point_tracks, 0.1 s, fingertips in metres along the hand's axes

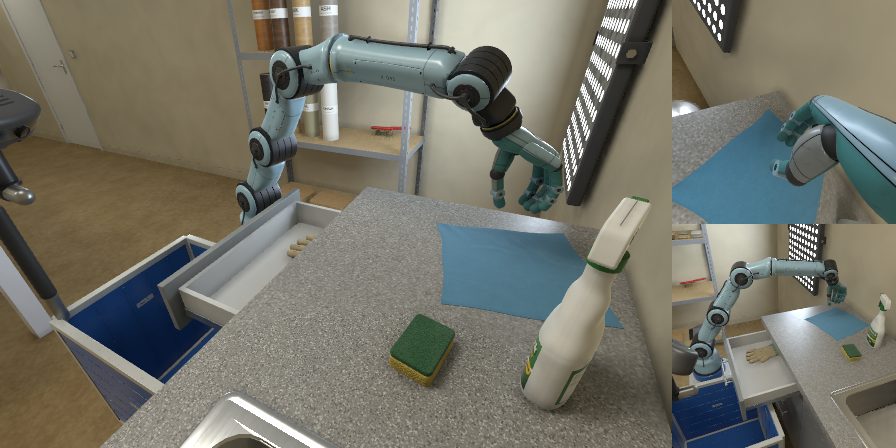R 356 -49 667, 3 85 53, 100 -4 0, 32, tips 18 31 148, 25 80 149, 5 81 149, -15 82 145, -33 85 130. Camera 594, -4 -85 -52
0: (529.3, 140.1, 0.604)
1: (499.7, 199.3, 0.667)
2: (525.4, 198.3, 0.667)
3 thumb: (0.018, 0.031, 0.148)
4 index: (0.025, 0.080, 0.149)
5 middle: (0.005, 0.081, 0.149)
6 ring: (-0.015, 0.082, 0.145)
7 little: (-0.033, 0.085, 0.130)

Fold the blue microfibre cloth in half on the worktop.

0: (554.7, 139.1, 0.636)
1: (523.9, 194.9, 0.703)
2: (550.6, 195.5, 0.696)
4 index: (0.025, 0.081, 0.149)
7 little: (-0.033, 0.084, 0.130)
